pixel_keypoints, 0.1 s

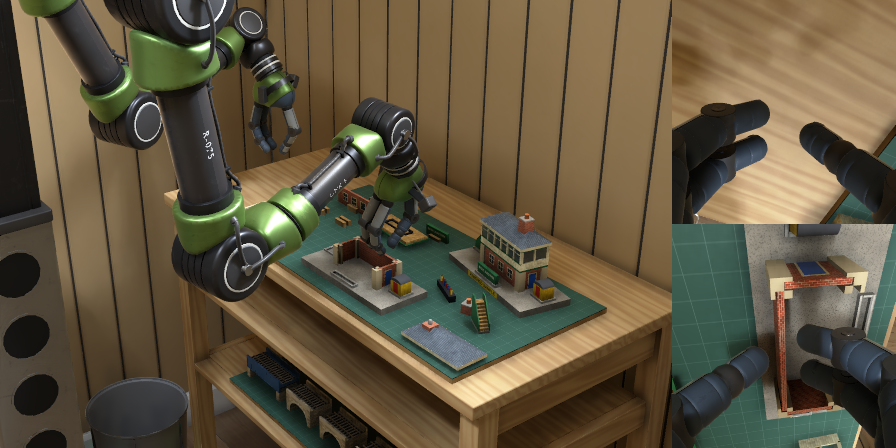R 81 29 1732, -20 85 48, -76 18 -62, 17, tips 0 -18 145, 12 16 146, -12 16 146. L -120 -158 2095, 2 90 44, 83 23 -51, 18, tips 0 18 145, 12 -17 147, -12 -17 147. Base. Camera 862, -1 -90 -44

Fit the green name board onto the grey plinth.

R564425498557516499538522497t500500500i500501500m500501500 L437296500446384501433380499t500499500i500500500m500500500 B500500500
